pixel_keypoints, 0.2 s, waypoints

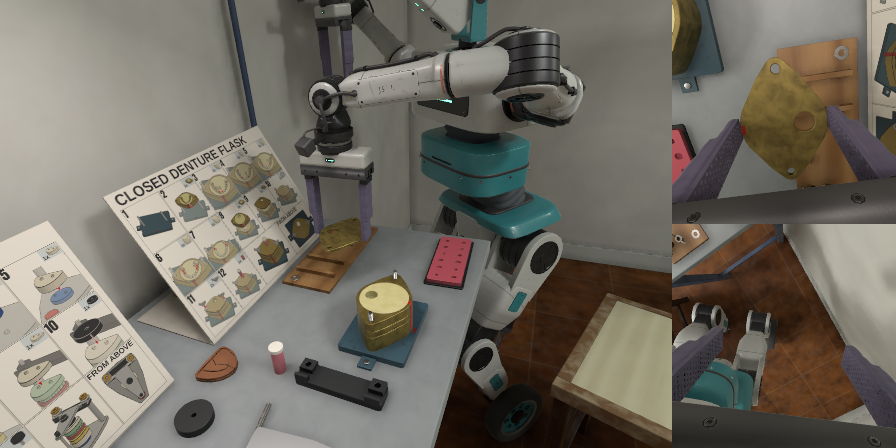R 4 -404 1122, 9 88 46, -41 -39 83, 128. L 12 11 826, 8 89 46, -90 -13 42, 92. Base. Camera 497, -9 -88 -46

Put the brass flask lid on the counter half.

R496202500512279500490272500 L510433432491517435541529437 B500500500
